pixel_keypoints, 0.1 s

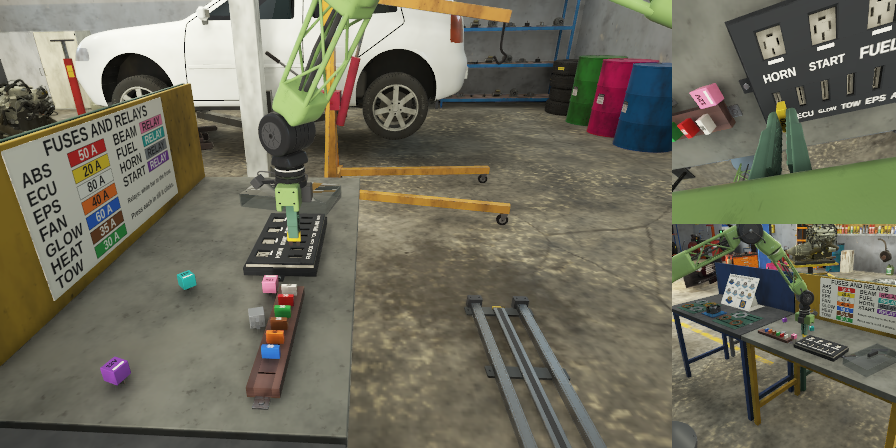R -94 31 966, 2 91 41, 7 -41 91, 8. Base. Camera 510, -2 -91 -42

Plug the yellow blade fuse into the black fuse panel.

R456449528459523531460518523 B500500500
